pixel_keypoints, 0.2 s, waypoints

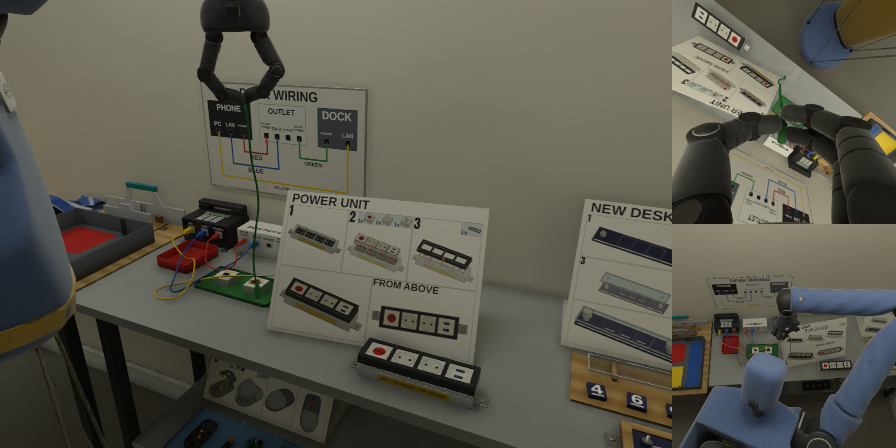R -163 -214 836, 2 93 37, -99 5 -9, 0, tips 0 -14 158, 15 5 160, -15 12 160. Base. Camera 593, 0 -92 -38

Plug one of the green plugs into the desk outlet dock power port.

R362227582373329576366328583t500506497i500495497m500494497 B500500500
